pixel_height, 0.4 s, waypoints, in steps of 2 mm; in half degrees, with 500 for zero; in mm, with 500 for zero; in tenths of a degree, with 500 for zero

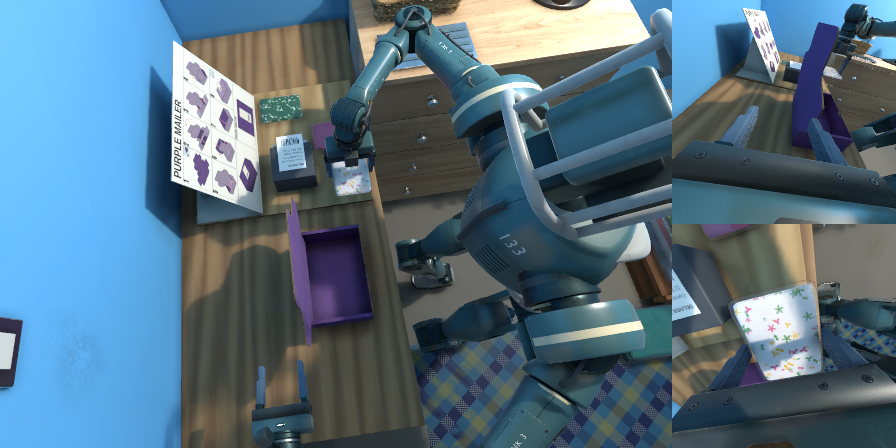R -9 904 492, 0 100 -9, 99 1 13, 95. L -157 851 -2, -14 26 95, 99 0 14, 70. Base. Camera 1822, -5 94 35, 100 5 0

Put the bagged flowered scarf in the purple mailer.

R342227458500500502497 L280369485500500500501 B500500500
